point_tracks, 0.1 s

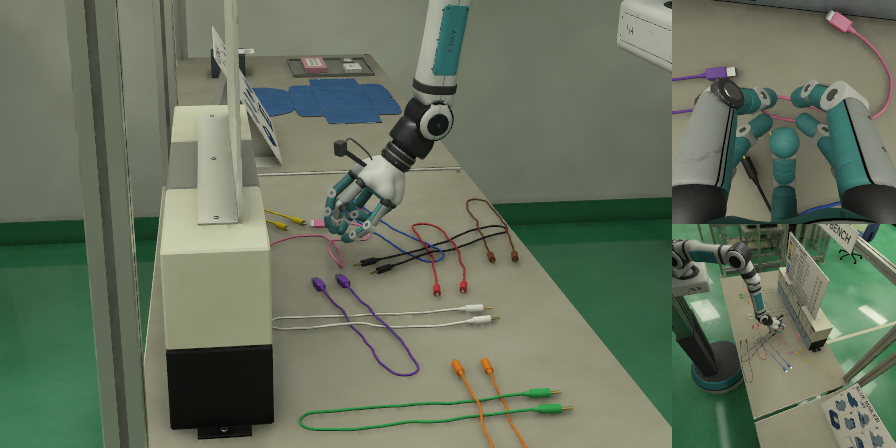R 12 10 1825, -60 78 15, 49 21 85, 28, tips 0 -24 146, 23 -8 147, 12 16 147, 13 -17 93, -19 -6 146. Base. Camera 716, 0 -94 -35
0: (382.2, 175.5, 1.807)
1: (335.0, 225.8, 1.805)
2: (347.9, 231.3, 1.845)
3: (0.000, -0.024, 0.146)
4: (0.023, -0.008, 0.147)
5: (0.012, 0.016, 0.147)
6: (0.013, -0.017, 0.093)
7: (-0.019, -0.006, 0.146)
base: (0.000, 0.000, 0.000)

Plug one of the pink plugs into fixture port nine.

0: (389.6, 177.0, 1.801)
1: (345.4, 230.1, 1.796)
2: (357.3, 234.7, 1.837)
5: (0.011, 0.016, 0.147)
6: (0.013, -0.017, 0.094)
7: (-0.020, -0.006, 0.146)
